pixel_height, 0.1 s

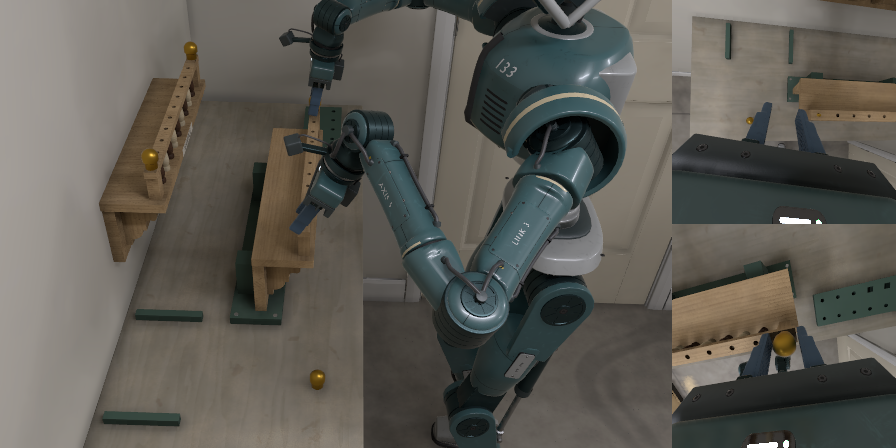R -33 853 1419, -18 98 0, 3 0 100, 36. L -43 780 943, -48 87 10, 20 0 98, 34. Base. Camera 1094, 1 64 77, 100 -2 0

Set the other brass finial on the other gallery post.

R313104241500500500506 L301220308500500498500 B500500500
